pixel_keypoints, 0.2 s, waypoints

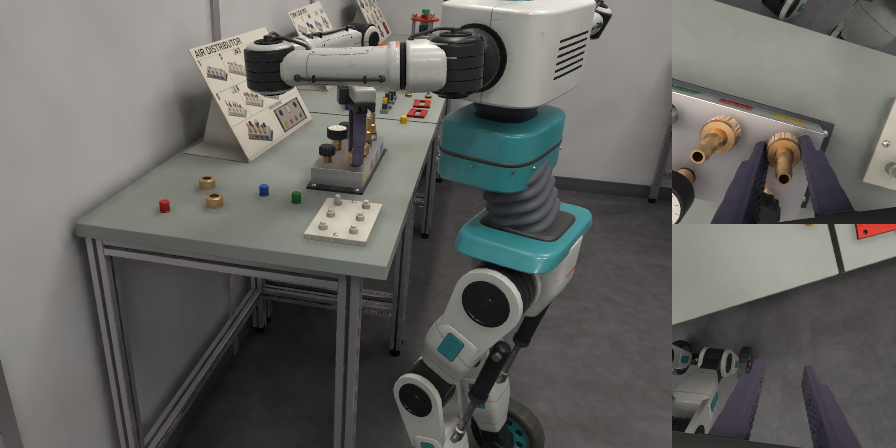R 369 -394 1683, -2 90 43, 63 -32 71, 40. L 45 -154 1393, -3 90 43, 18 43 -89, 35. Base. Camera 1390, 2 -90 -43

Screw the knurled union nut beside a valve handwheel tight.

R638216500628286500638281500 L521318500513400507524393494 B500500500
